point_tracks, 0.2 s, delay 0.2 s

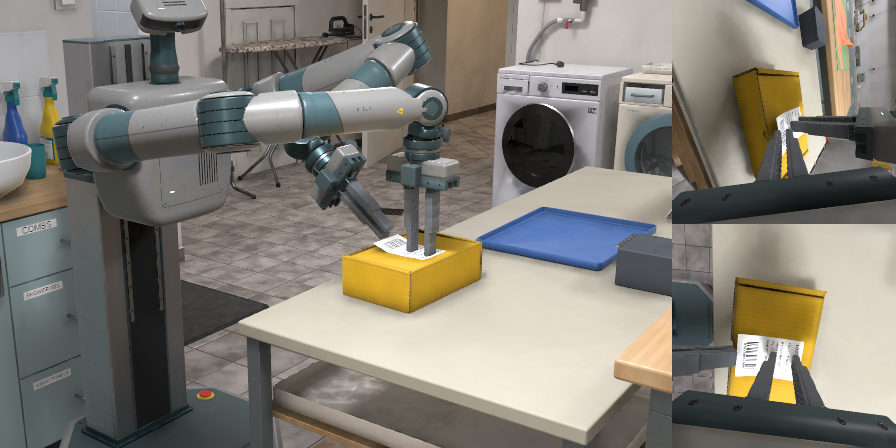R 156 41 1606, 1 96 28, 76 17 -63, 28. L 90 8 1661, 62 70 -35, 43 -68 -59, 8. Base. Camera 570, 0 -96 -28
0: (421.2, 181.6, 1.573)
1: (409.6, 243.1, 1.621)
2: (431.1, 247.9, 1.591)
10: (343.3, 183.8, 1.703)
11: (386.1, 222.3, 1.652)
12: (379.2, 232.4, 1.669)
base: (0.000, 0.000, 0.000)

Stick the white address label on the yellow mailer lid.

0: (416.6, 174.3, 1.577)
1: (404.7, 235.6, 1.626)
2: (426.2, 240.6, 1.595)
10: (372.9, 148.3, 1.757)
11: (409.0, 193.9, 1.721)
12: (400.0, 201.7, 1.740)
